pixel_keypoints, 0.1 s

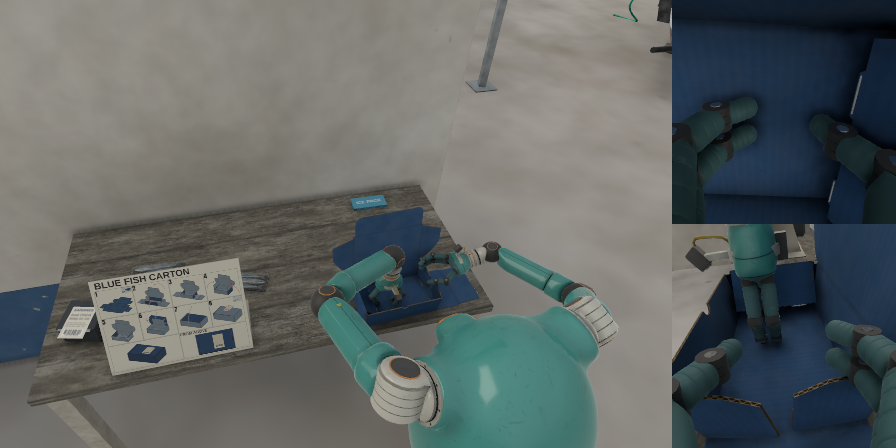R 313 169 1482, -95 31 0, -21 -64 74, 62, tips 0 -40 145, 12 39 147, -12 40 147. L 172 267 1490, -2 71 70, -96 18 -20, 39, tips 0 28 145, 12 -28 146, -12 -28 147. Base. Camera 1236, 2 -73 -69

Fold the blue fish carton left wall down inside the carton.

R622560503595591503585564500t500500500i500500500m500499500 L552584504538619503557613504t500501500i500492502m500499501
